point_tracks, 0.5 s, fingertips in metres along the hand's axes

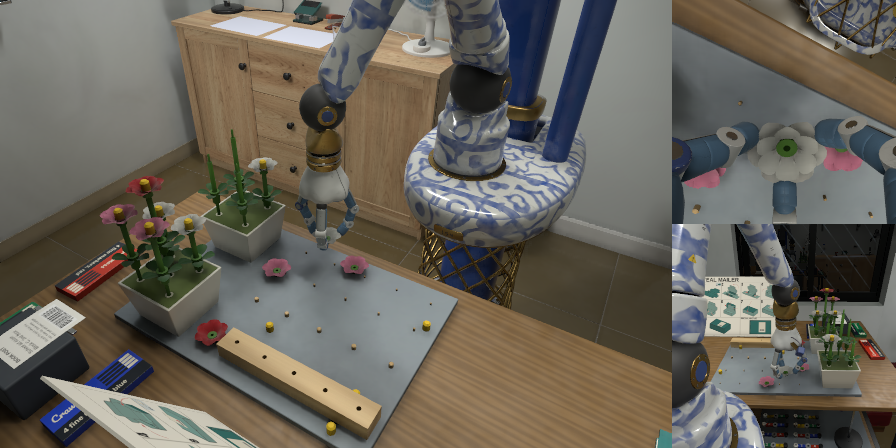R -20 17 926, 0 80 60, 80 35 -48, 44, tips 0 -28 146, 28 16 146, -26 16 147. Base. Camera 1426, -1 -80 -60
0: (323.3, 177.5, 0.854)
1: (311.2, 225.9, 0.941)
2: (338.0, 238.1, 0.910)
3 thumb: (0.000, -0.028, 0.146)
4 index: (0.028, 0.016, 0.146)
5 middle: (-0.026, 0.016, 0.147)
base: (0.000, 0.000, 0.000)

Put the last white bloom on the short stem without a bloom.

0: (307.8, 110.6, 0.791)
1: (299.4, 170.0, 0.875)
2: (321.0, 178.9, 0.851)
3 thumb: (0.000, -0.026, 0.146)
4 index: (0.026, 0.015, 0.146)
5 middle: (-0.024, 0.014, 0.146)
